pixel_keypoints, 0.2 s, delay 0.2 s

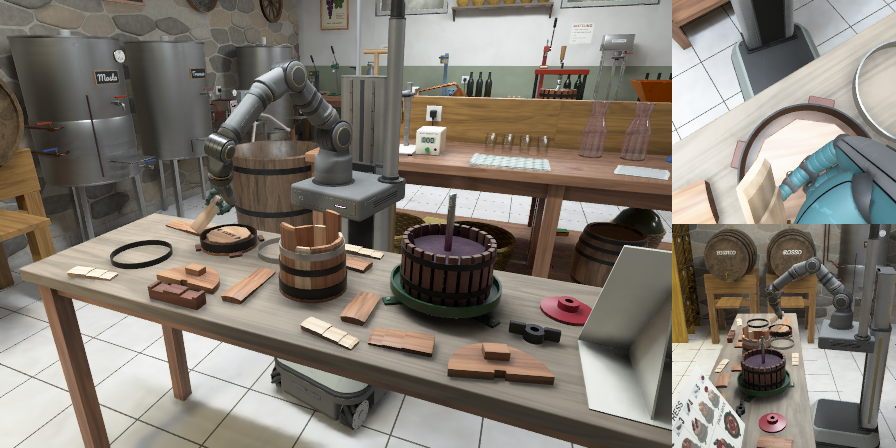R -357 -48 1250, -70 46 54, 68 65 33, 18, tips 13 18 104, 13 59 105, 5 38 53. Base. Camera 514, 0 -93 -36

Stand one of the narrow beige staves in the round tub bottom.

R414440498384468493390473494t503516496i502483496m500500500
